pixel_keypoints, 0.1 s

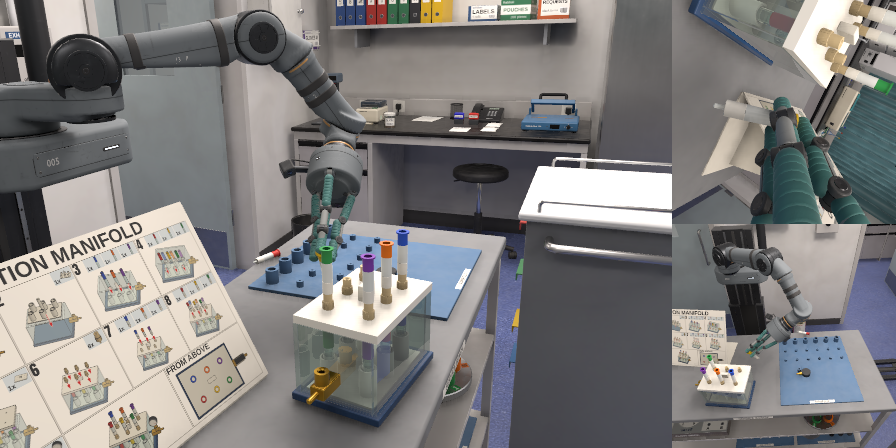R -23 45 976, -12 81 -57, 79 -27 -55, 18. Base. Camera 509, -3 -95 -31

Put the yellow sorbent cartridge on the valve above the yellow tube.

R497458489484535466494530477 B500500500
